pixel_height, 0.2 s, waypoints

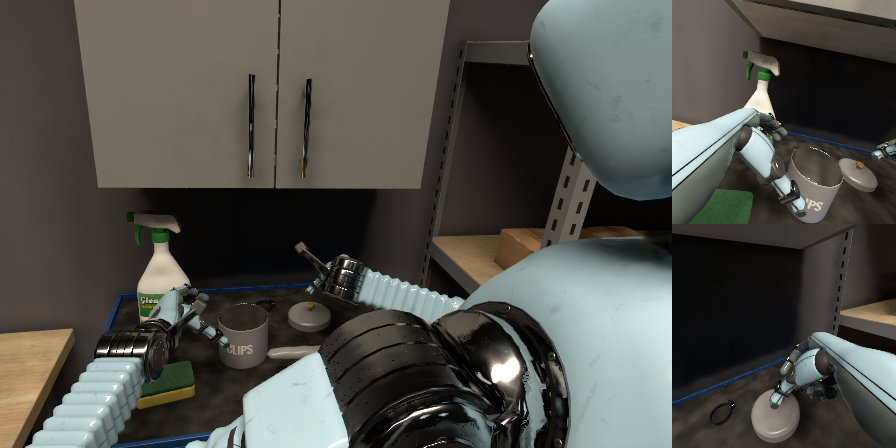R -1 472 832, -59 75 30, 46 0 89, 20, tips 17 58 128, 17 119 127, 7 69 82, -9 63 69, -21 61 60. L -197 472 673, 63 63 46, 54 6 -84, 108, tips 16 -23 127, 25 -156 127, 7 -155 127, -11 -156 122, -28 -156 103. Camera 580, 3 36 93, 100 -8 0

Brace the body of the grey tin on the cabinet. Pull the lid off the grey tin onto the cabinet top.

R320280124500500500498t499502500i500500500m500499500r500500502l501500501 L198304149497491504500t500502499i500499500m500499500r500500500l499500500
